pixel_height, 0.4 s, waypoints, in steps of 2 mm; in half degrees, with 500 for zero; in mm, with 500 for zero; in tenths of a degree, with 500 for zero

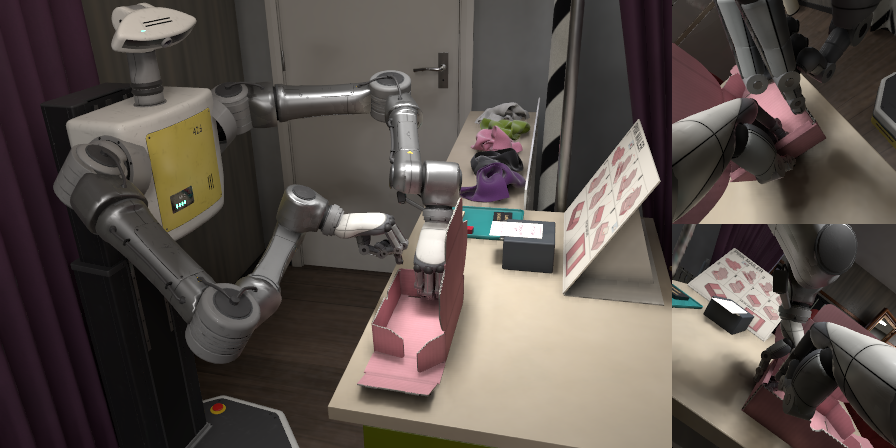R 86 635 1198, 48 87 -7, 86 -49 -16, 0, tips 22 47 87, 19 52 135, 7 47 80, -10 44 71. L 150 705 1189, 7 98 19, 31 -20 93, 4, tips 17 -38 132, 25 -58 134, 6 -59 133, -11 -59 130. Base. Camera 1581, -3 41 91, 100 7 0

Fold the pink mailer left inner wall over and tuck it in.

R403261468500501499500t500500500i500500500m500500500r500500500 L429292432501500500497t502474490i497514494m500504499r500501500 B500500500
